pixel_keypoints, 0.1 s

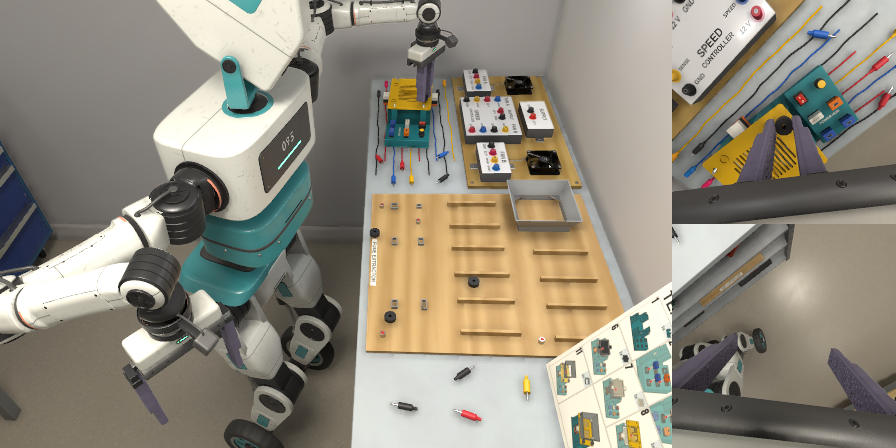R -215 253 860, 6 72 69, -74 50 -45, 128. L 263 -385 1636, 6 72 69, -63 56 -54, 23. Base. Camera 993, -6 -72 -69

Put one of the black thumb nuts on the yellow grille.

L589256504583314506589307503 B500500500
